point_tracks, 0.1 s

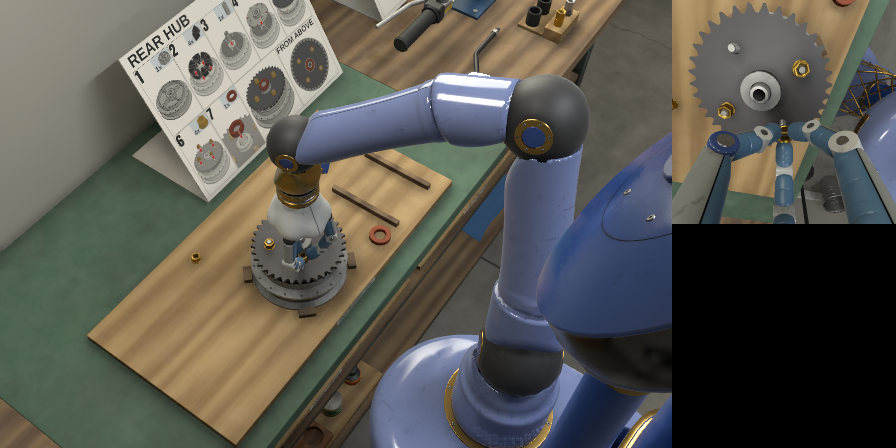R -52 45 1244, 0 59 81, 63 62 -46, 9, tips 0 -12 146, 12 6 146, -11 7 146. Camera 1157, 0 -60 -80
0: (298.0, 204.9, 1.147)
1: (295.4, 246.4, 1.251)
2: (307.0, 258.6, 1.237)
3: (0.000, -0.012, 0.146)
4: (0.012, 0.006, 0.146)
5: (-0.011, 0.007, 0.146)

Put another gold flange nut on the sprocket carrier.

0: (297.8, 205.2, 1.148)
1: (297.1, 248.5, 1.249)
2: (305.0, 256.8, 1.240)
3: (0.000, -0.004, 0.142)
4: (0.003, 0.001, 0.141)
5: (-0.003, 0.003, 0.141)
